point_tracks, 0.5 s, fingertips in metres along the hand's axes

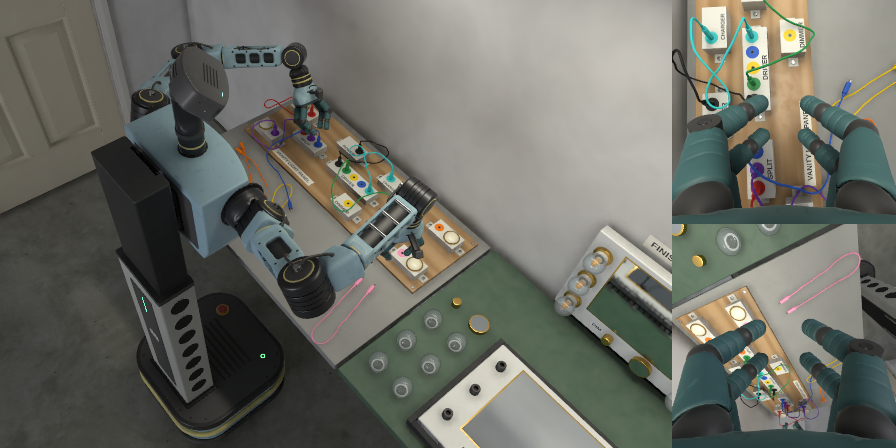R 142 55 1491, -12 50 86, -95 20 -25, 31, tips 19 -24 131, 19 24 131, -19 24 131, -19 -24 131. L -59 -290 1886, 28 88 40, -80 44 -40, 28, tips 19 22 131, 19 -22 131, -19 -22 131, -19 22 131. Base. Camera 1500, 7 -61 -79
0: (405.3, 220.7, 1.388)
1: (404.5, 244.1, 1.497)
2: (384.6, 248.6, 1.485)
3 thumb: (0.019, -0.024, 0.131)
4 index: (0.019, 0.024, 0.131)
5 middle: (-0.019, 0.024, 0.131)
6 ring: (-0.019, -0.024, 0.131)
10: (303.7, 88.4, 1.838)
11: (309.0, 129.7, 1.876)
12: (321.9, 123.8, 1.895)
13 thumb: (0.019, 0.022, 0.131)
14 index: (0.019, -0.022, 0.131)
15 middle: (-0.019, -0.022, 0.131)
16 ring: (-0.019, 0.022, 0.131)
base: (0.000, 0.000, 0.000)

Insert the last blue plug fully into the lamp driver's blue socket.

0: (405.2, 220.7, 1.388)
1: (404.5, 244.0, 1.497)
2: (384.5, 248.6, 1.485)
5 middle: (-0.019, 0.024, 0.130)
10: (286.2, 113.5, 1.851)
11: (290.6, 154.6, 1.847)
12: (305.7, 150.5, 1.862)
